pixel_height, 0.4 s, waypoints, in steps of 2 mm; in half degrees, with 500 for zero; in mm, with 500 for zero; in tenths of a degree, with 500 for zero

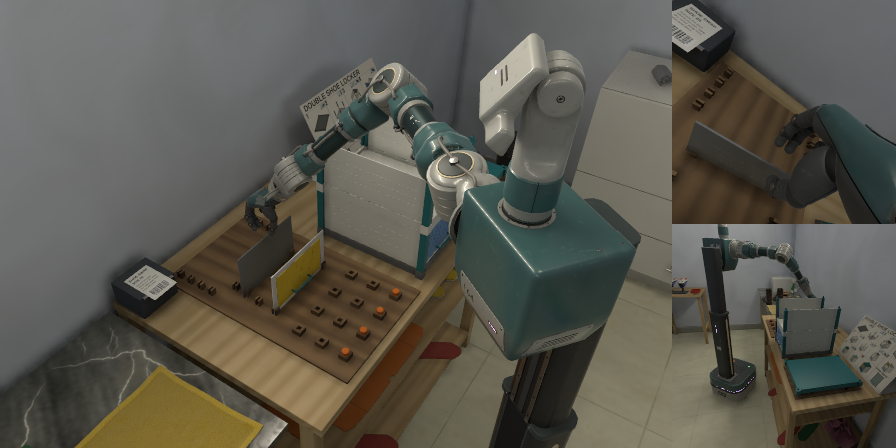R -186 1057 1248, 4 100 -3, -82 5 57, 34, tips 15 22 124, 24 72 125, 6 71 125, -10 40 66, -21 39 60. Base. Camera 2010, 0 64 77, 100 0 0

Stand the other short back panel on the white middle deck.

R264227476500500500501t500500500i500500500m500500499r500500499l500500500 B500500500
